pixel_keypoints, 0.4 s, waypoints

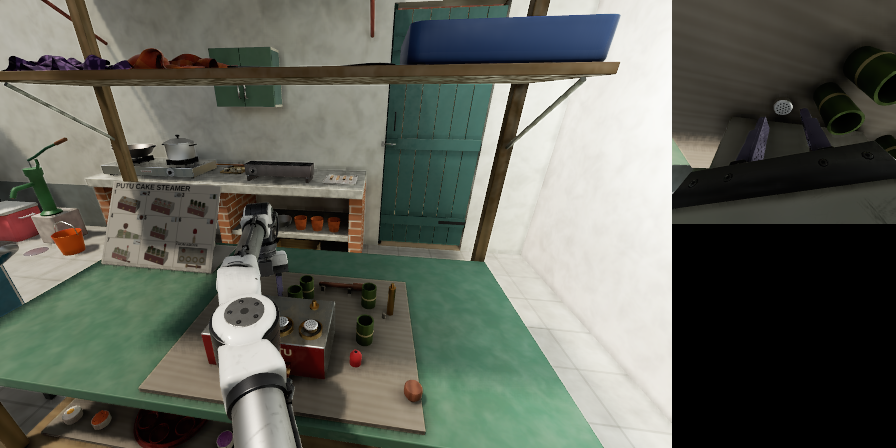R -176 199 741, 8 98 16, 95 -13 28, 45. Base. Head 20 24. Camera 540, 0 -91 -41

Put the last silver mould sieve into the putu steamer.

R429558510 B500500500 E499501
